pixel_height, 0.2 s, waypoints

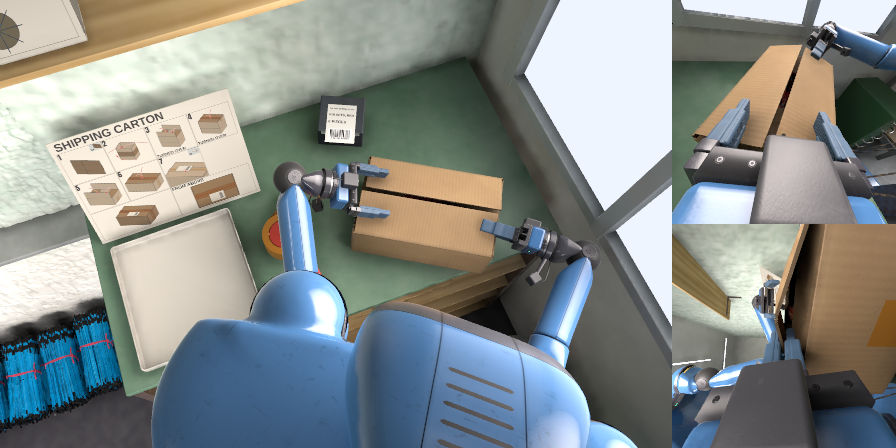R 346 1270 497, -94 4 34, 12 97 21, 9. L 108 1250 572, 94 34 -1, -1 0 -100, 93. Base. Camera 1416, 0 93 37, 100 0 0

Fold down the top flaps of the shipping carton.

R485224149501501497519 L382190168499500500501 B500500500
